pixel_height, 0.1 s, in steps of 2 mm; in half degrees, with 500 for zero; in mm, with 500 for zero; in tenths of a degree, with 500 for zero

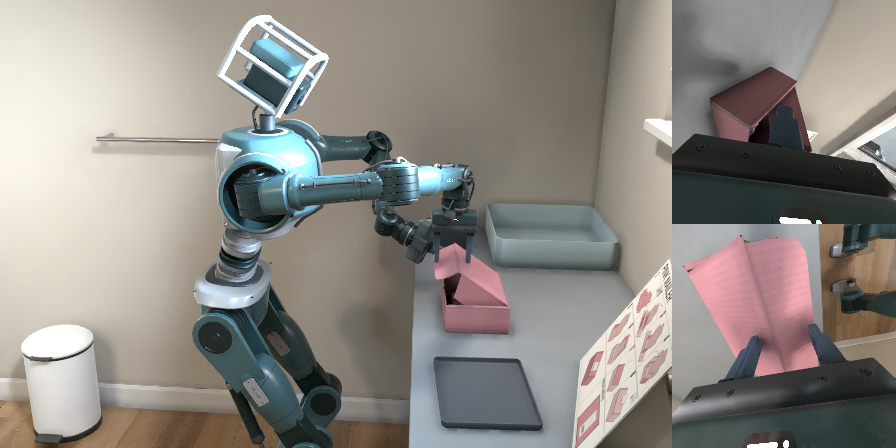R 289 648 1735, 0 100 1, -100 -1 9, 66. L 312 702 1866, 84 37 -39, 42 -91 4, 0. Base. Camera 1599, 0 31 95, 100 0 0

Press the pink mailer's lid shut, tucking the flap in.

R451256475500500500499 L458263445522513496500 B500500500
